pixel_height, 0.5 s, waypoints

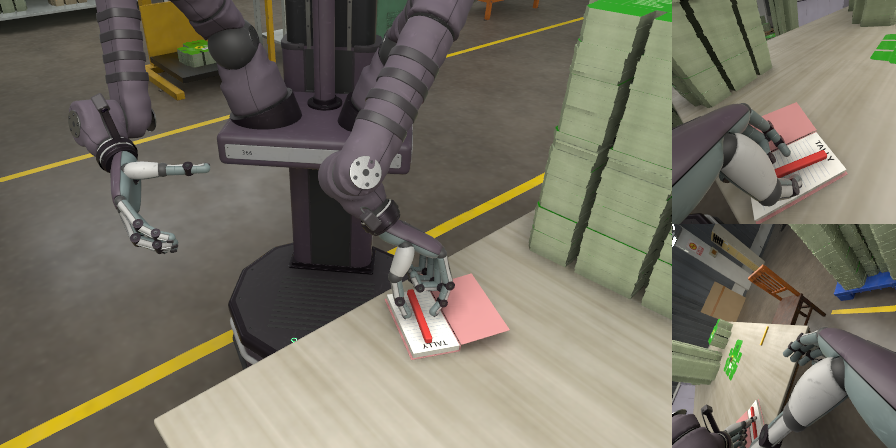R -233 448 711, 96 14 -25, -29 43 -86, 114, tips 15 -24 137, 21 109 141, 4 109 141, -13 110 136, -28 111 118. L 136 609 642, 5 91 -41, -99 0 -13, 14, tips 15 -20 140, 15 -64 141, 6 -35 79, -9 -32 69, -22 -32 62. Camera 640, 0 57 82, 100 0 0

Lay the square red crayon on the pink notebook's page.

R185201192 L422267102500500500501t500500500i500500500m500500501r500500501l500500500
